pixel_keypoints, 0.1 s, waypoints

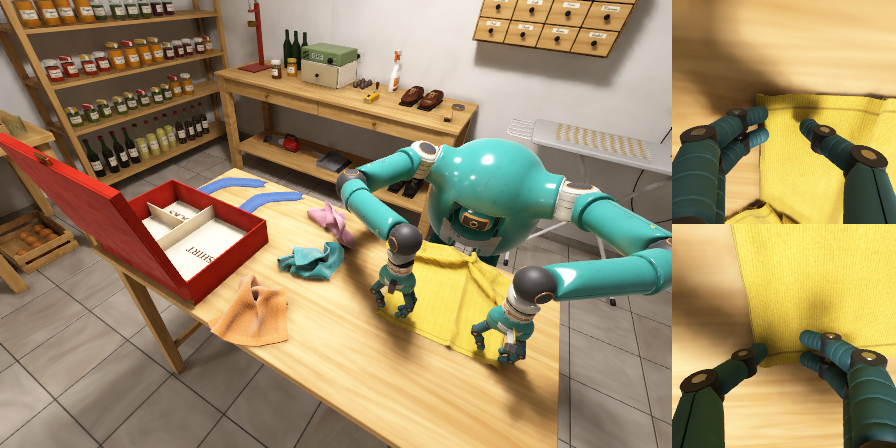R 146 218 833, -2 78 62, 88 31 -35, 30, tips 0 -24 146, 12 23 146, -12 23 146. L 372 298 751, -3 78 62, -89 -31 34, 29, tips 0 24 146, 12 -23 146, -12 -22 146. Base. Camera 714, 5 -78 -63

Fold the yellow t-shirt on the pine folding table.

R560575501546617499562626503t500501500i500500500m500500500 L673642501645680500663692504t500500499i500500500m500500500 B500500500
